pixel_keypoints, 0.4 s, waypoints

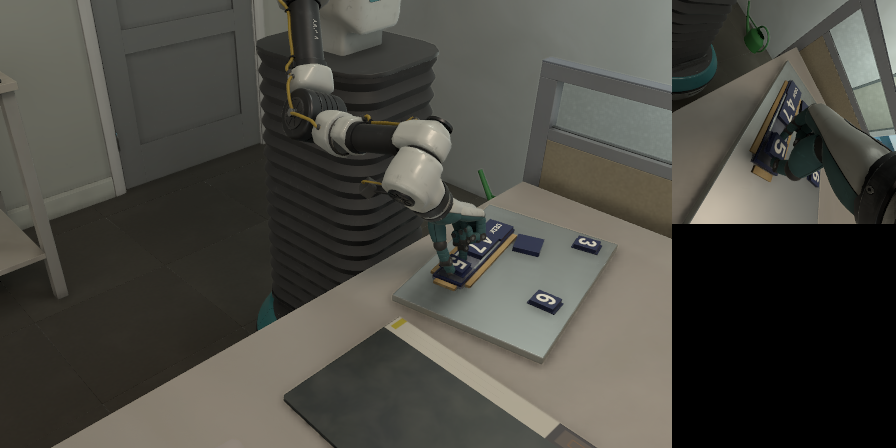R 209 61 1110, 24 90 37, 60 -44 67, 20, tips 14 20 124, 16 67 126, 6 44 68, -10 41 60, -21 41 55. Base. Camera 1419, 0 -86 -52

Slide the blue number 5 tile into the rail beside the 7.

R607461503617560507625550498t500506500i501494498m500500500r499501500l500500500 B500500500
